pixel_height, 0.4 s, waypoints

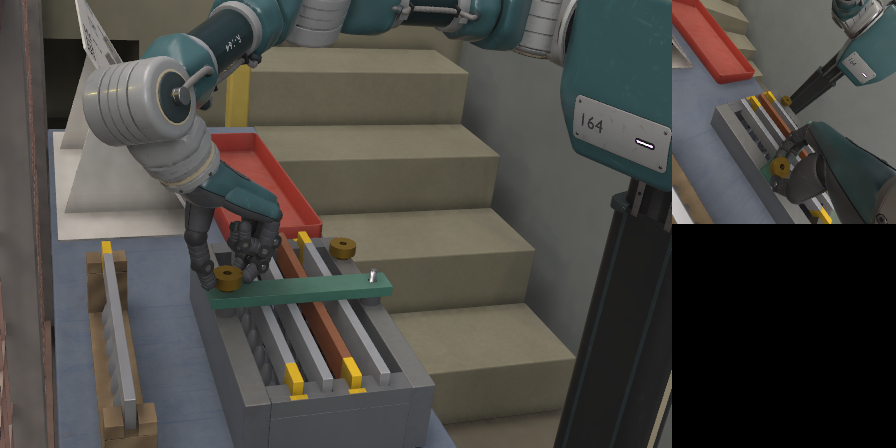R -69 426 764, 1 100 -2, 77 1 63, 24, tips 15 26 124, 23 65 125, 6 66 125, -10 41 58, -21 41 52. Base. Camera 549, 4 43 90, 100 -10 0

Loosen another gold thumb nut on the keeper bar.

R226271122500388503485t502522494i500490497m500492497r500501499l500500499 B500500500
